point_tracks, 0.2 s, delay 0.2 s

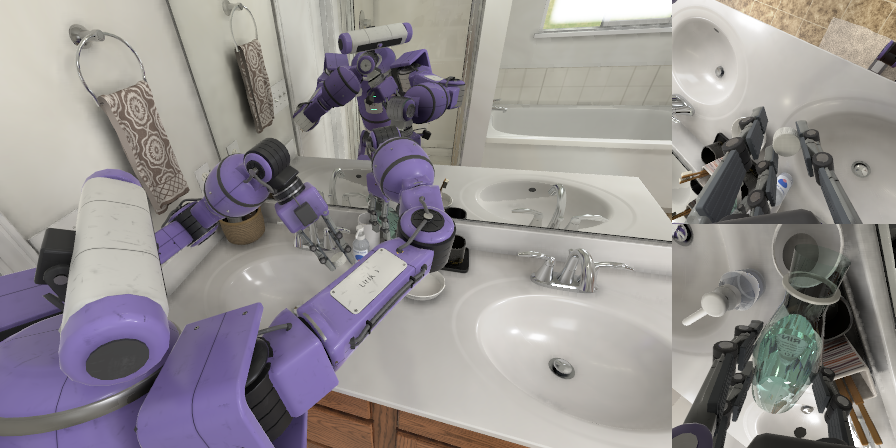R 160 1 952, 15 85 51, 85 -37 37, 61. L 0 70 715, 53 77 35, -81 58 -6, 31. Camera 748, -9 -79 -60
0: (387.4, 186.0, 0.891)
1: (378.8, 228.8, 0.937)
2: (401.0, 218.4, 0.967)
10: (303.8, 211.8, 0.673)
11: (325.6, 262.0, 0.713)
12: (344.5, 248.2, 0.716)

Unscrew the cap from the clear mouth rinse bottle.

0: (385.3, 186.7, 0.899)
1: (381.4, 229.6, 0.940)
2: (400.1, 220.5, 0.965)
10: (303.9, 211.9, 0.673)
11: (331.5, 257.9, 0.713)
12: (339.0, 252.5, 0.715)
